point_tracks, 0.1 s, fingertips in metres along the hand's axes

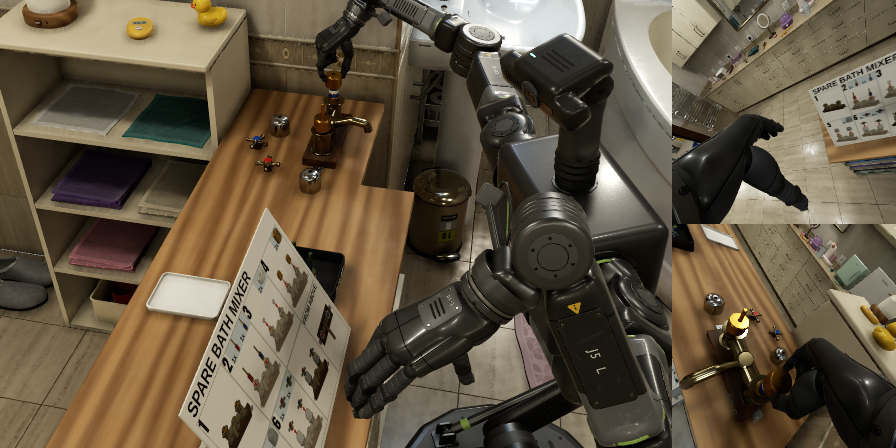R -7 -362 1836, -3 77 64, -92 24 -32, 20, tips 15 22 124, 14 69 125, 6 45 62, -10 43 55, -22 42 51. L 79 164 783, -2 77 64, 99 -9 14, 96, tips 15 12 123, 21 -106 124, 4 -106 125, -13 -107 122, -28 -104 102. Base. Camera 1838, 2 -77 -64
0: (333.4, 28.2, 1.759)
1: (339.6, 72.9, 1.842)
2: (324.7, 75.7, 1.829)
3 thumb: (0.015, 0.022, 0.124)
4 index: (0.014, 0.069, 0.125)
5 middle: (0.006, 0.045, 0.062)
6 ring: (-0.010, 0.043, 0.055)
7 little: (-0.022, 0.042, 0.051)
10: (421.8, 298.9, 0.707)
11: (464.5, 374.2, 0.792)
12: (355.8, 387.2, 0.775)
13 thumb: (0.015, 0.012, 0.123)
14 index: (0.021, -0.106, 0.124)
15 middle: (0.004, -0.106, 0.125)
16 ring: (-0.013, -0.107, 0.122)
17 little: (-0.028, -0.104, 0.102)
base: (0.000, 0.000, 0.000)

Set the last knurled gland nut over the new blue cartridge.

0: (333.6, 29.6, 1.761)
1: (336.9, 74.7, 1.842)
2: (327.7, 76.5, 1.834)
3 thumb: (0.016, 0.046, 0.117)
4 index: (0.018, 0.047, 0.118)
5 middle: (0.006, 0.044, 0.063)
7 little: (-0.021, 0.042, 0.051)
10: (421.8, 299.0, 0.707)
11: (464.6, 374.3, 0.792)
12: (355.9, 387.3, 0.775)
